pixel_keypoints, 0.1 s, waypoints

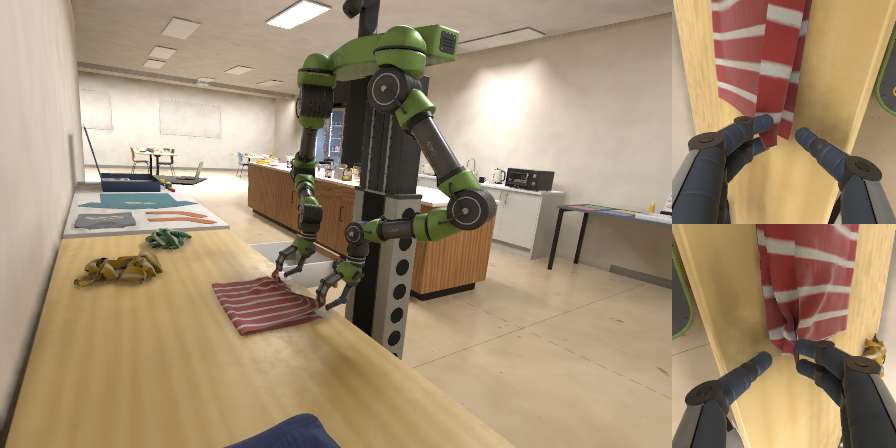R -195 172 1379, -64 74 -23, -56 -64 -53, 22, tips 0 -21 146, 12 19 146, -12 19 147. L -31 237 1124, -64 73 -23, 55 64 53, 22, tips 0 20 146, 12 -19 147, -12 -19 147. Base. Camera 1309, 7 -98 -21

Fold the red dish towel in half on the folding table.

R471524503455567505446554501t500499500i500501500m500501500 L518562503498613505488600501t500501500i500500500m500499500 B499500500
